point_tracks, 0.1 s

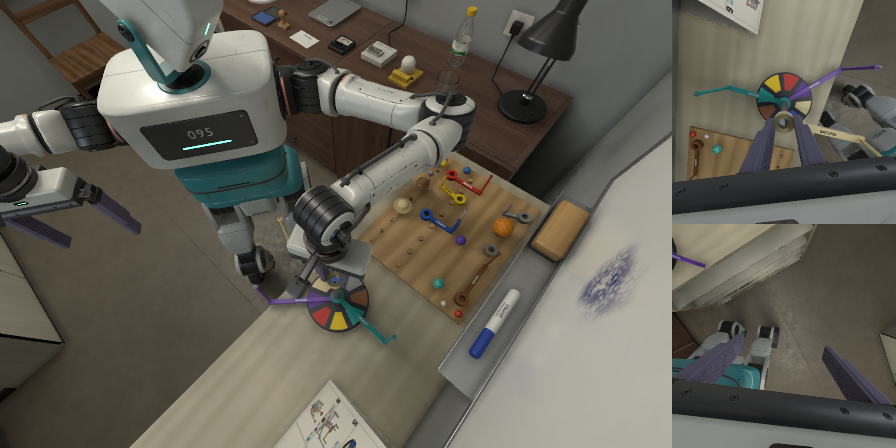R -468 20 594, 5 47 88, -98 19 -5, 128. L -3 109 612, 5 46 88, -94 -27 20, 30. Base. Camera 785, -5 -47 -88
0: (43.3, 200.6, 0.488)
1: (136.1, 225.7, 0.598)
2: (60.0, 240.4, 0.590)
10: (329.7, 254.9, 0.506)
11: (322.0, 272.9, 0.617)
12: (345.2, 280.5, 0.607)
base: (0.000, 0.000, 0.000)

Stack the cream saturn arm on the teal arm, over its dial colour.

0: (43.4, 200.5, 0.488)
1: (136.2, 225.6, 0.598)
2: (60.1, 240.2, 0.591)
10: (329.6, 256.1, 0.512)
11: (328.8, 276.1, 0.620)
12: (337.9, 279.2, 0.616)
